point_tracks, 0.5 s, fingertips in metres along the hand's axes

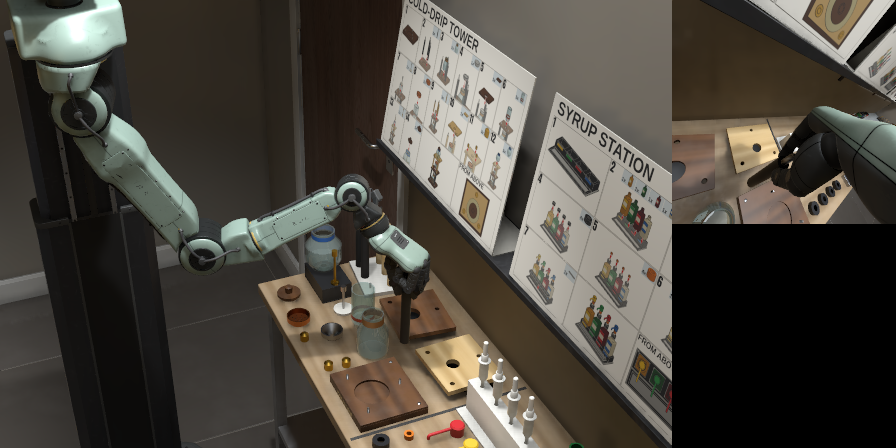R 156 147 2191, 1 84 54, 90 23 -38, 7, tips 19 38 148, 21 73 150, 8 54 75, -14 52 68. Base. Camera 1520, -1 -84 -54
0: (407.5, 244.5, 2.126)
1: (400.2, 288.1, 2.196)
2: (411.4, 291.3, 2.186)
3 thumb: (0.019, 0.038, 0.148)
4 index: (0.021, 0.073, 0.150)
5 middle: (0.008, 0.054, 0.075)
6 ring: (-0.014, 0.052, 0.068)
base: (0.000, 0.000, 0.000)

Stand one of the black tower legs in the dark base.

0: (402.4, 274.8, 2.073)
1: (396.6, 319.1, 2.141)
2: (405.2, 321.6, 2.134)
3 thumb: (0.021, 0.052, 0.144)
4 index: (0.023, 0.059, 0.146)
